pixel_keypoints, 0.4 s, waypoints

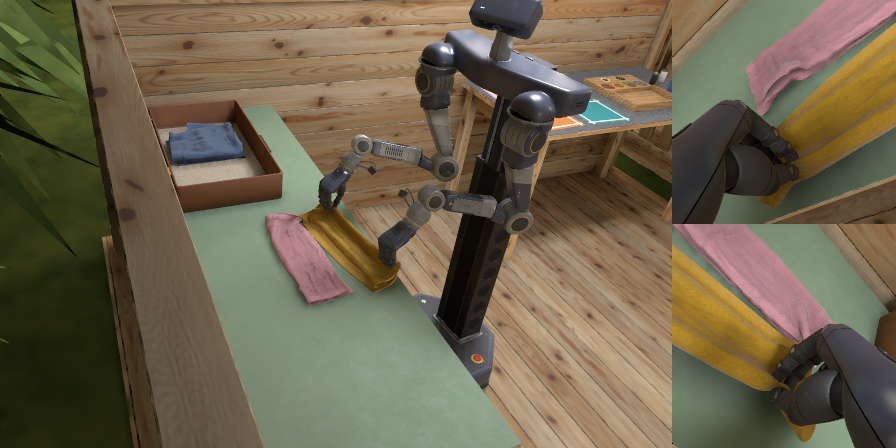R -12 -60 2005, -8 81 58, -80 29 -53, 2, tips 17 41 123, 22 58 126, 5 58 125, -12 52 122, -28 54 109. L 159 108 1792, -8 81 58, 87 -22 43, 0, tips 15 -40 125, 21 -55 127, 1 -52 125, -13 -48 122, -28 -49 109. Base. Camera 1165, 9 -81 -58

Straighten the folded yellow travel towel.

R487404471487450470484450473t505540474i497475488m500488494r500500500l500501500 L544478464542527466536529466t507452470i497531484m504513493r500500500l500500500 B500500500
